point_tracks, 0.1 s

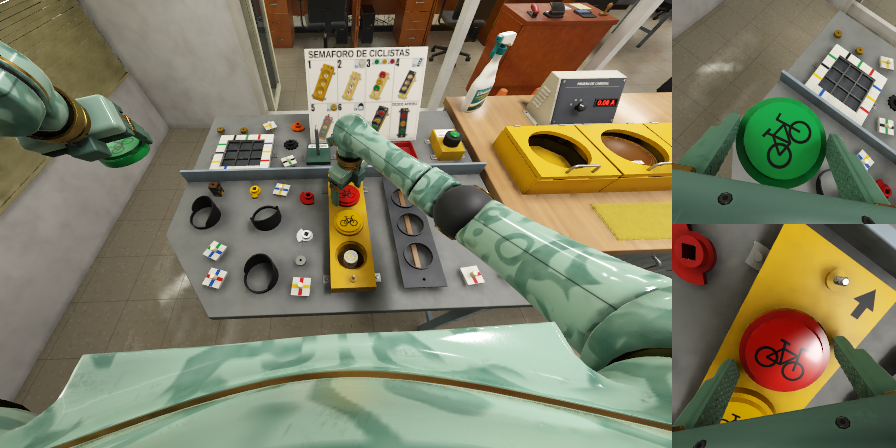R 33 -96 682, -1 53 85, 68 -61 39, 91. L -405 -147 416, -30 -6 95, 88 -40 25, 81. Base. Camera 589, 0 -53 -85
0: (348.2, 161.4, 0.580)
1: (333.3, 202.0, 0.660)
2: (357.5, 181.7, 0.704)
10: (61.0, 119.4, 0.302)
11: (146.8, 135.7, 0.429)
12: (85.1, 152.5, 0.403)
base: (0.000, 0.000, 0.000)

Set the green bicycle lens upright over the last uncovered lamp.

0: (354.0, 157.3, 0.555)
1: (336.1, 199.1, 0.637)
2: (363.4, 177.8, 0.679)
10: (86.8, 130.0, 0.311)
11: (166.2, 147.6, 0.437)
12: (112.8, 159.0, 0.418)
